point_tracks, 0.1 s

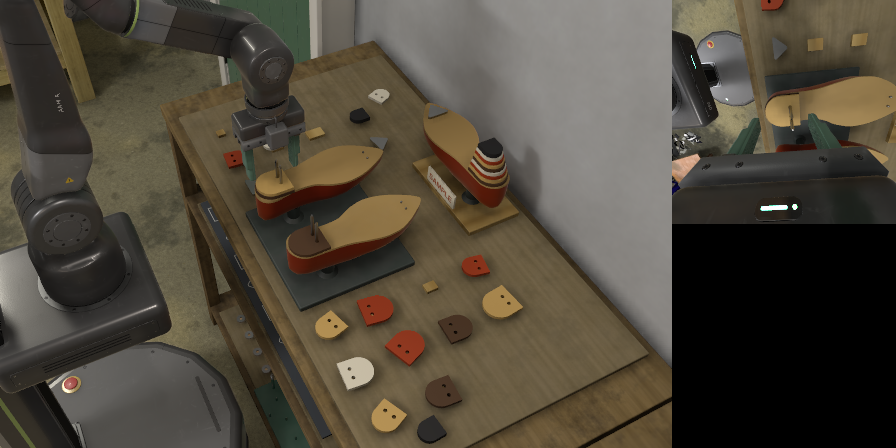R -110 -102 1271, 0 66 75, 90 -33 29, 68. Base. Camera 1919, 0 -66 -76
0: (266.7, 110.5, 1.180)
1: (247.4, 172.2, 1.258)
2: (294.7, 156.3, 1.284)
base: (0.000, 0.000, 0.000)

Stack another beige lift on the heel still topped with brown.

0: (274.4, 97.4, 1.150)
1: (253.7, 160.5, 1.229)
2: (303.0, 146.3, 1.252)
